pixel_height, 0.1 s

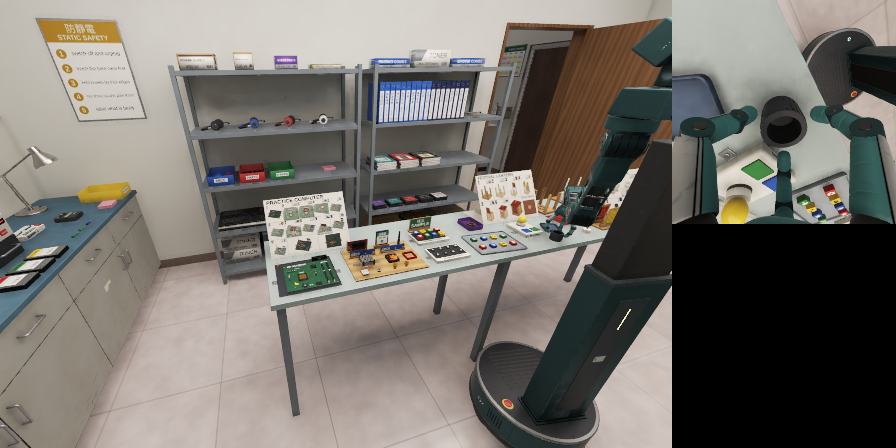R 1196 762 1332, -10 99 -9, -72 -14 -68, 71, tips 0 -44 152, 38 22 152, -38 22 152. Base. Camera 810, -1 46 89, 100 2 0

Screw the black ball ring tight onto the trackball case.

R556233033500500500493t500503500i496498500m504498500 B500500500
